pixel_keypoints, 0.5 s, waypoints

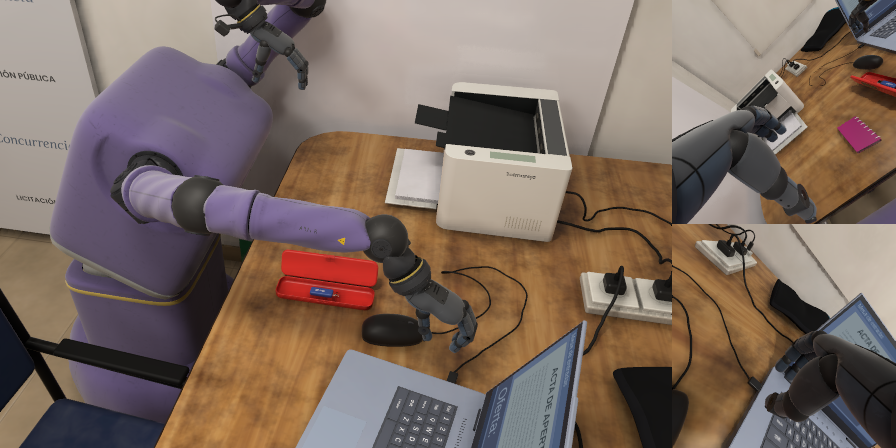R 168 180 972, 1 84 54, 93 19 -31, 30, tips 17 18 106, 26 63 107, 7 63 107. L -119 -305 1288, -1 78 62, -98 -12 15, 83, tips 17 11 104, 26 -92 107, 7 -92 107. Camera 844, 0 -79 -62

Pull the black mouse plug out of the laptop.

R627596504604678503634689503t500500500i500501500m500501500 L440199500
